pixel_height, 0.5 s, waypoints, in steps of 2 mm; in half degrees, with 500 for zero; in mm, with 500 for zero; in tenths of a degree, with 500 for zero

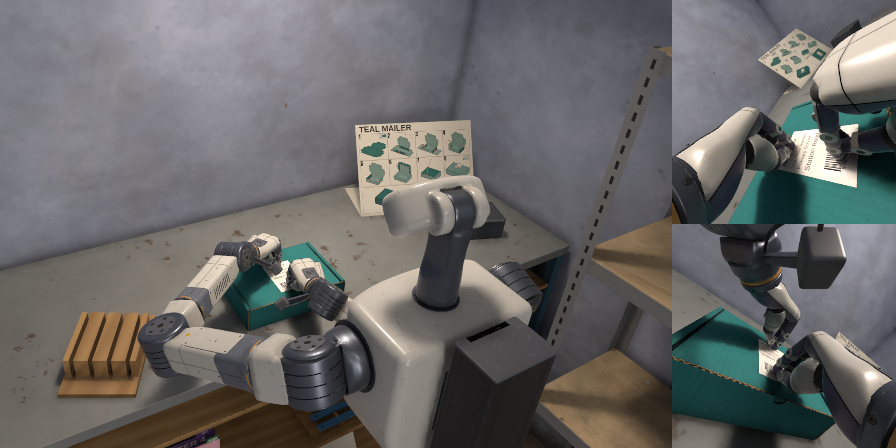R -33 1005 1275, -21 81 54, -29 -58 76, 0, tips 16 48 122, 25 53 126, 6 51 125, -10 43 57, -22 41 52. L -89 1002 1349, 17 90 39, -37 43 -82, 0, tips 15 -48 122, 24 -51 126, 5 -49 124, -10 -43 56, -22 -42 51. Base. Camera 1923, 4 54 84, 100 -8 0

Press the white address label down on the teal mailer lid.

R292284457499500499501t500500501i498493498m500495497r500500502l501500500 L264268457498500500500t502488495i497510496m500507496r500500500l500500500 B500500500
